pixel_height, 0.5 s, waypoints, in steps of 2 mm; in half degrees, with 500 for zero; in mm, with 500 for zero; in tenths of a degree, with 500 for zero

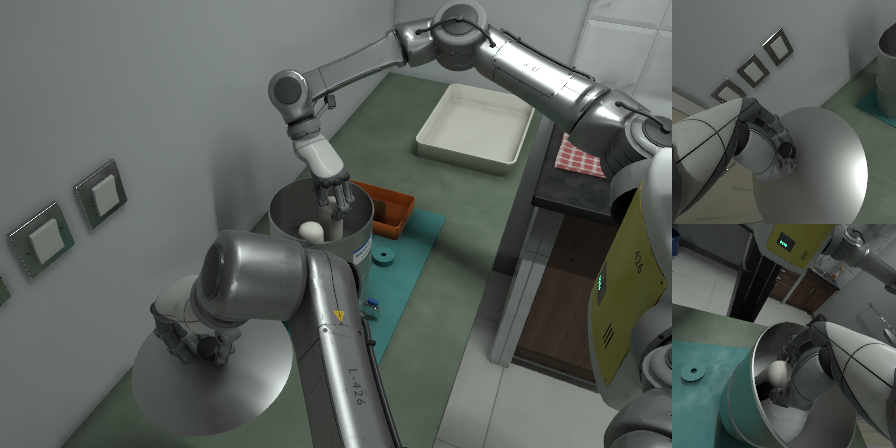R -6 670 839, 0 100 1, 57 1 -82, 41, tips 14 22 134, 26 79 135, 7 78 135, -11 44 64. L -155 556 411, 0 100 0, 83 0 -56, 22, tips 15 -30 134, 25 -68 135, 7 -68 136, -11 -63 131. Base. Camera 1775, 0 65 76, 100 -1 0

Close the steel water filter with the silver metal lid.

R331204552499627501486t500512498i499495499m500497499r500502496 L208345610500500500485t498481494i498512496m500505499r500499500 B500500500
